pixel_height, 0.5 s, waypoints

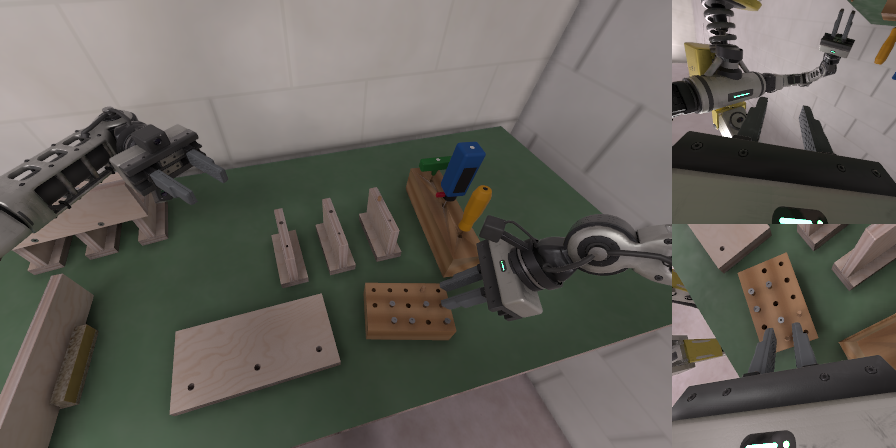R 190 441 218, -56 82 10, 15 -1 99, 22. L -182 265 294, 81 0 -58, 58 0 81, 42. Base. Head 0 50. Camera 535, 0 77 64, 100 0 0

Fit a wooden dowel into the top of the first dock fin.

R445300068499499501500 L202183270500500500500 B500500500 E501500
